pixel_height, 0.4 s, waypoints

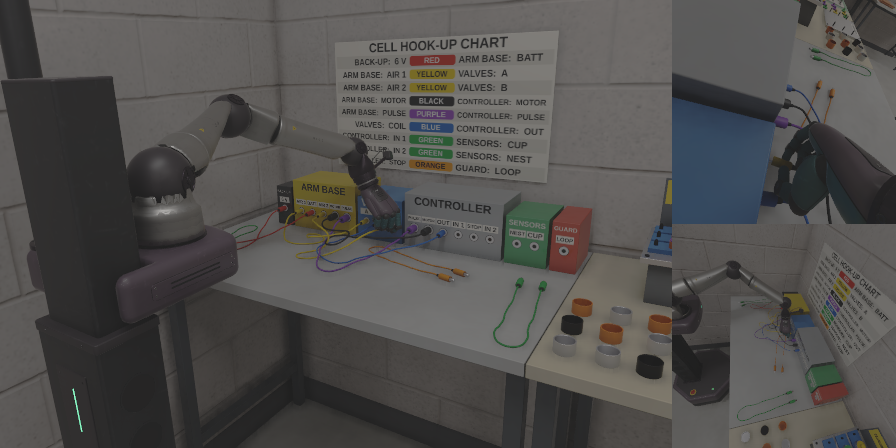R 122 463 1422, 0 95 33, 63 25 -73, 0, tips 16 35 106, 19 56 108, 7 46 63, -10 43 55, -22 42 51. Base. Camera 509, -1 29 96, 100 4 0

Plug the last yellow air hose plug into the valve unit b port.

R378234046500500500499t504510495i502490494m500500499r500500500l501499501 B500500500
